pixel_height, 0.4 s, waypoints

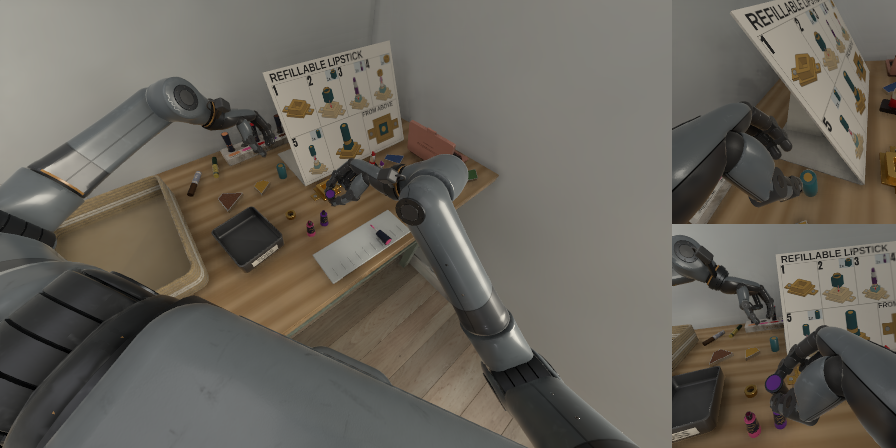R -4 369 347, -69 72 -8, -23 -10 97, 6, tips 16 31 123, 25 62 125, 6 45 64, -14 43 56. L -197 379 543, 41 91 -5, -22 4 -98, 33, tips 17 -22 124, 26 -72 124, 6 -72 125, -13 -40 67. Base. Head 22 54. Camera 491, 0 81 59, 100 0 0

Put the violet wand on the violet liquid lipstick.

R326192117469533514494t503512497i499488496m500500500r500500500 L269167109498515498499t500500500i500500501m500500500r500501500 B500500500 E500500
